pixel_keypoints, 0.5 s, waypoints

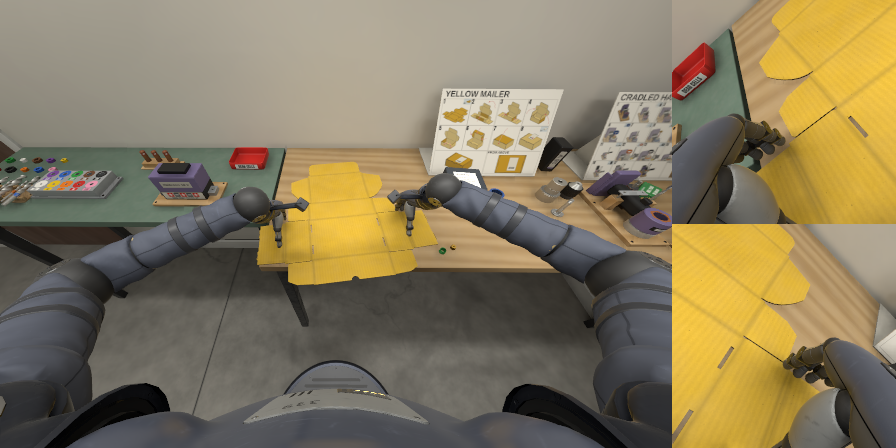R 214 -15 706, 1 69 73, -9 -72 68, 94, tips 15 -7 124, 21 102 125, 4 101 126, -13 101 122, -28 100 104. L -168 17 681, 1 69 73, 9 72 -69, 93, tips 15 7 124, 21 -101 125, 4 -100 126, -12 -101 122, -27 -100 105. Base. Head 0 52. Camera 1453, 0 -61 -79

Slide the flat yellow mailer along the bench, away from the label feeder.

R579439547578504535564466542t500496499i500503499m500505500r500504500l500504498 L436460536444526525445485533t500505499i500496499m500494500r500494500l500496498 B500500500
